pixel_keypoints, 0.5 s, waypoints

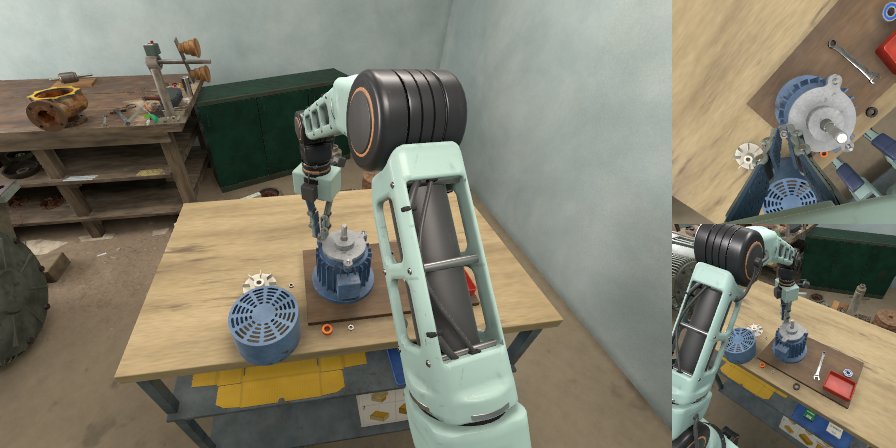R -41 17 803, 1 76 65, 92 25 -31, 12. Base. Head -7 40. Camera 710, 0 -76 -65

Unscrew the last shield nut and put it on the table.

R481452502475510494491509508 B500500500 E500499
